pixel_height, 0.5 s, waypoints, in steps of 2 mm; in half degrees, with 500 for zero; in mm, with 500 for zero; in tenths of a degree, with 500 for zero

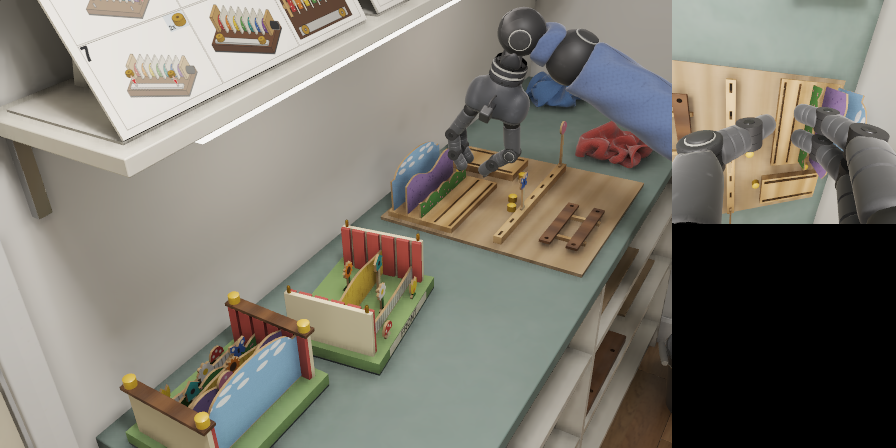R 215 617 1199, -23 96 17, -82 -28 49, 18, tips 0 -21 176, 15 20 178, -15 19 178. Base. Camera 1595, -4 52 85, 100 7 0

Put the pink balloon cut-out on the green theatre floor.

R534126488497506492500t500499500i500499500m500500500 B500500500
